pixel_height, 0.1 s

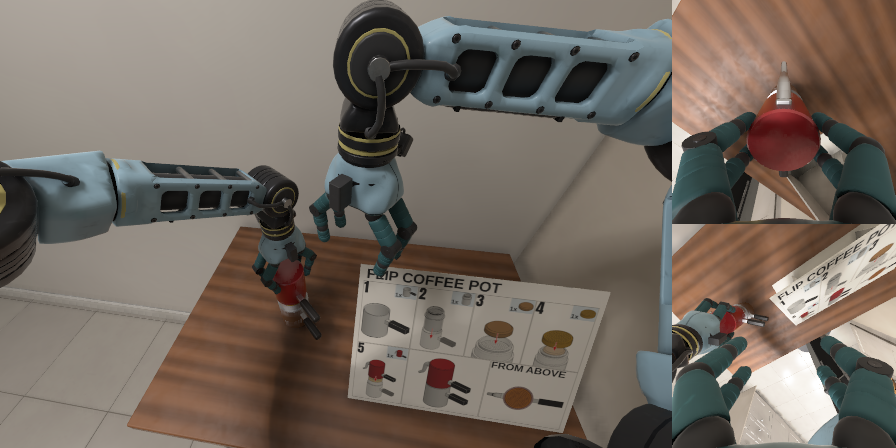R 31 272 252, 0 100 0, 78 0 -63, 76, tips 19 -46 131, 19 46 131, -19 46 131, -19 -46 131. L -105 483 352, 0 100 0, 79 0 62, 55, tips 19 35 130, 19 -36 131, -19 -36 131, -19 36 131. Base. Camera 663, 0 69 73, 100 0 0

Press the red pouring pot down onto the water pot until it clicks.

R358241391500500500499t500500500i500500500m500500500r500500500 L287274175500500500485t499480496i501532491m501532491r501468491 B500500500
